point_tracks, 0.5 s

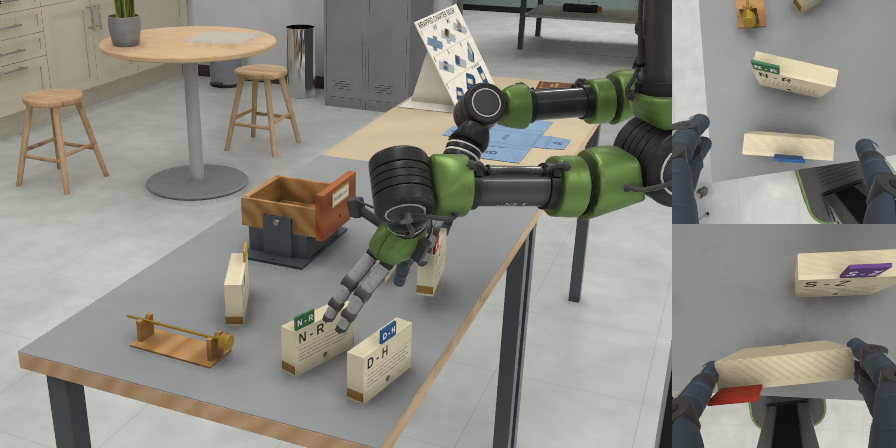R 163 29 1500, -25 87 43, 29 -36 89, 119, tips 0 -69 146, 12 67 147, -12 68 147. L 47 103 1225, -32 76 56, 60 -30 75, 126, tips 0 78 143, 12 -77 145, -12 -77 145. Base. Camera 691, 0 -93 -37
0: (452.3, 177.4, 1.448)
1: (422.6, 256.3, 1.438)
2: (438.4, 225.4, 1.561)
3: (0.000, -0.069, 0.146)
4: (0.012, 0.067, 0.147)
5: (-0.012, 0.068, 0.147)
10: (400.7, 231.8, 1.158)
11: (397.6, 278.9, 1.280)
12: (337.8, 316.7, 1.171)
13: (0.000, 0.078, 0.143)
14: (0.012, -0.077, 0.145)
15: (-0.012, -0.077, 0.145)
base: (0.000, 0.000, 0.000)

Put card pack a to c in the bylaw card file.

0: (412.9, 110.8, 1.471)
1: (382.6, 185.9, 1.469)
2: (402.6, 164.2, 1.578)
3: (0.000, -0.049, 0.149)
4: (0.012, 0.050, 0.151)
5: (-0.012, 0.050, 0.150)
10: (400.7, 231.9, 1.157)
11: (397.7, 278.9, 1.279)
12: (337.9, 316.8, 1.170)
13: (0.000, 0.079, 0.143)
